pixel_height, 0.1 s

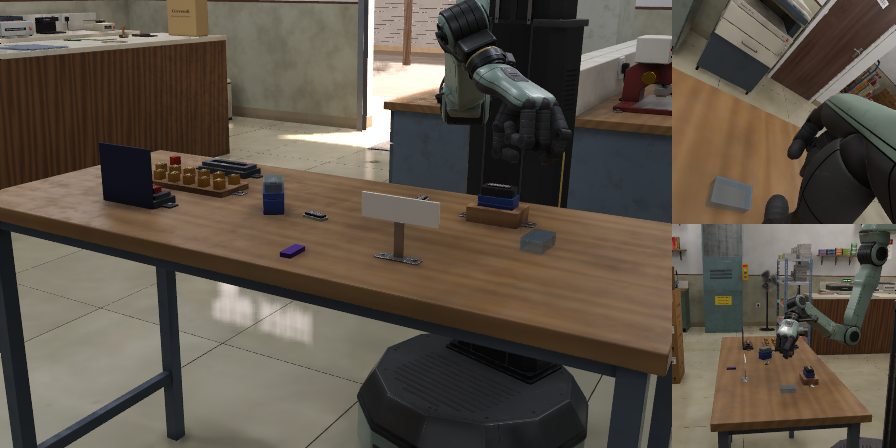R 306 269 1200, 3 99 -16, 58 -15 -80, 28, tips 22 23 129, 22 89 130, 8 52 89, -13 48 80. Base. Camera 403, 0 29 96, 100 -1 0

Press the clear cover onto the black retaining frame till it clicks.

R530178114506484501501t500500500i500500500m500500500r500500500 B500500500
